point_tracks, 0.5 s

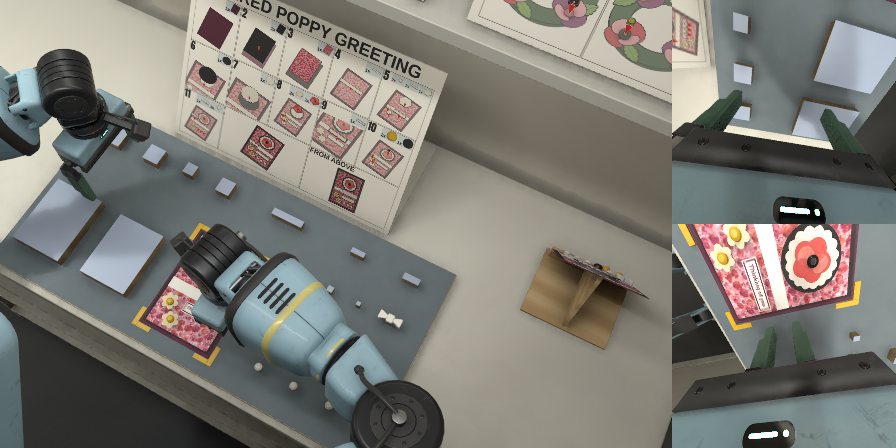R -149 133 1101, 0 42 91, 47 -80 37, 23. L -354 -96 1152, 0 42 91, -48 79 -37, 110. Base. Camera 1107, 0 -42 -91
0: (225.4, 283.9, 0.992)
1: (228.4, 323.5, 1.093)
2: (243.5, 299.2, 1.109)
10: (86.8, 120.6, 1.044)
11: (85.1, 194.6, 1.128)
12: (134.1, 131.5, 1.177)
base: (0.000, 0.000, 0.000)

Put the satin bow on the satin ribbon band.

0: (308.6, 284.3, 0.991)
1: (304.1, 324.1, 1.092)
2: (318.1, 299.8, 1.108)
10: (86.8, 120.5, 1.044)
11: (85.0, 194.5, 1.128)
12: (134.1, 131.5, 1.176)
